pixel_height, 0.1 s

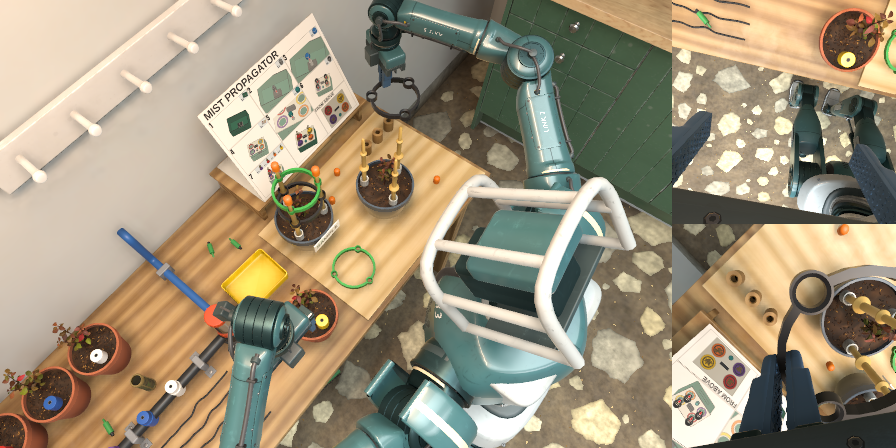R 55 915 826, 1 100 -1, 40 -1 -92, 6. L -143 835 163, 0 100 0, 64 0 77, 110. Base. Camera 1258, -6 90 43, 100 7 0

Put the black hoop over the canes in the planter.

R380094348499500500495 L285351423 B500500500
